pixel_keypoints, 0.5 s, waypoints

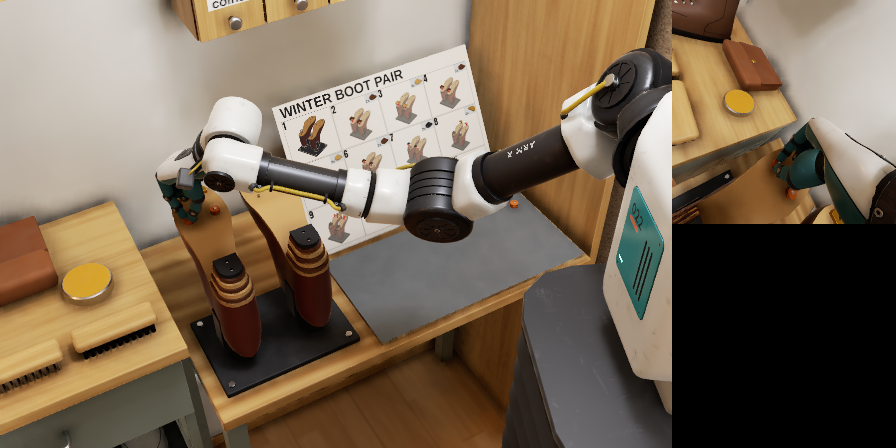R -241 -18 1389, 2 73 68, -89 -30 35, 0, tips 14 38 124, 16 55 125, 6 43 75, -9 40 66, -21 39 60. Base. Camera 1912, -4 -73 -68

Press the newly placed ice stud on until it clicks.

R336382492355473491343467493t501506498i501495499m500500498r500501498l500500499 B500500500
